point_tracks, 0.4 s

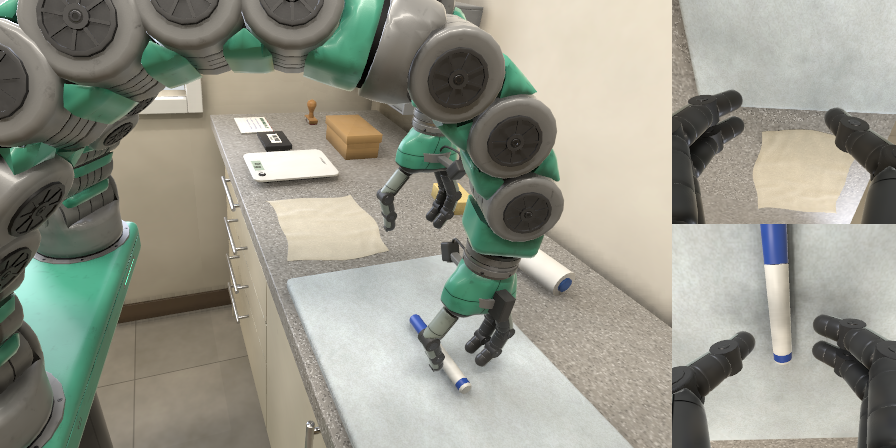R 159 170 573, -9 85 52, 93 -12 35, 45, tips 0 -32 146, 12 30 147, -12 30 147. L 123 -9 695, -9 85 52, -93 11 -34, 64, tips 0 41 146, 12 -40 147, -12 -40 147. Camera 487, 8 -85 -52
0: (481.1, 282.0, 0.511)
1: (436.0, 359.2, 0.562)
2: (477.5, 348.3, 0.584)
3: (0.000, -0.032, 0.146)
4: (0.012, 0.030, 0.147)
5: (-0.012, 0.030, 0.147)
10: (427.6, 146.1, 0.633)
11: (389.1, 220.5, 0.681)
12: (435.3, 214.8, 0.709)
13: (0.000, 0.041, 0.146)
14: (0.012, -0.040, 0.147)
15: (-0.012, -0.040, 0.147)

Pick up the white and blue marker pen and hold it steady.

0: (477.8, 299.2, 0.515)
1: (445.3, 371.0, 0.573)
2: (463.6, 365.9, 0.583)
3: (0.000, -0.013, 0.146)
4: (0.012, 0.011, 0.147)
5: (-0.012, 0.011, 0.147)
10: (427.5, 146.1, 0.633)
11: (389.0, 220.5, 0.681)
12: (435.3, 214.7, 0.709)
